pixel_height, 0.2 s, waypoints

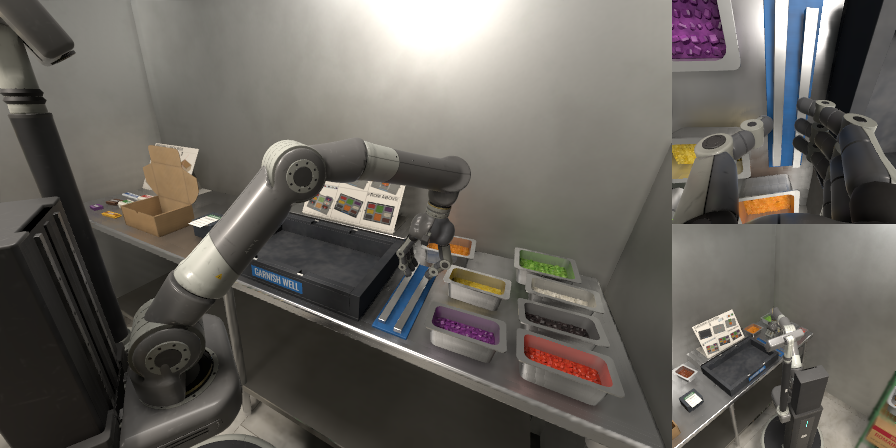R 248 461 736, -10 99 6, -85 -12 51, 28, tips 0 -27 176, 30 25 178, 0 25 178, -30 25 178. Base. Camera 572, 0 40 92, 100 -1 0

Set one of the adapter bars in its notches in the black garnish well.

R418275081500500500501t500500500i500500500m500500500r500500500
